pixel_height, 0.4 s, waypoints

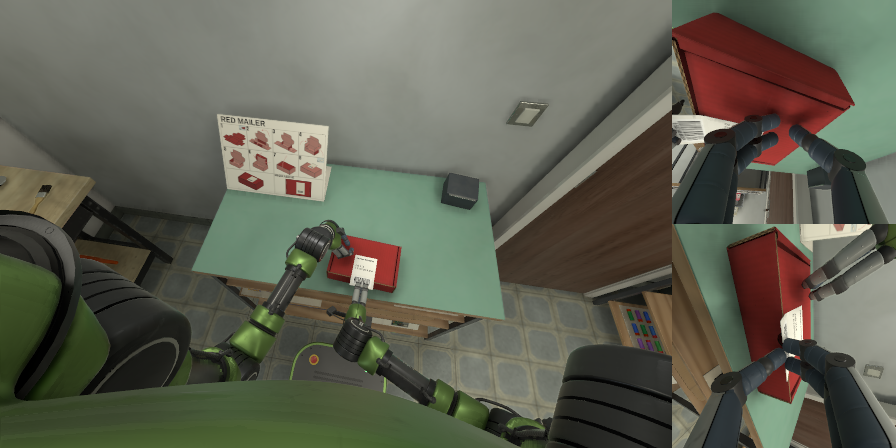R 80 852 245, 21 42 88, 9 -91 41, 0, tips 0 -6 145, 12 7 146, -12 7 146. L 39 844 389, 48 88 6, -9 -3 100, 10, tips 0 14 146, 12 -13 146, -12 -13 147. Base. Camera 935, 0 87 49, 100 0 0

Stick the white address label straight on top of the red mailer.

R361284103480500504500t500514492i500488494m500488494 L346246087500500500501t500500500i500499501m500500500 B500500500
